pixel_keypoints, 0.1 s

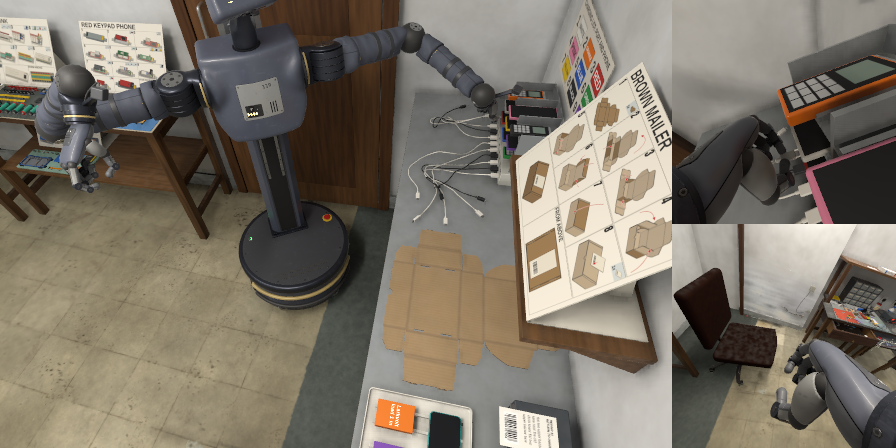R -522 -91 925, 36 71 61, -47 70 -54, 13, tips 17 28 106, 17 67 108, 6 43 74, -10 40 66, -22 39 60. L 578 -388 1488, 42 56 71, -15 82 -55, 1, tips 17 -35 106, 18 -57 109, 7 -45 62, -10 -43 56, -22 -42 50. Base. Camera 1804, -6 -63 -77

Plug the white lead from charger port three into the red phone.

R231374500277431502264447498t500499500i500501499m500500500r500500500l500500500 L652302500657343502657340498t501490495i502509494m500501501r500500500l501501500 B500500500
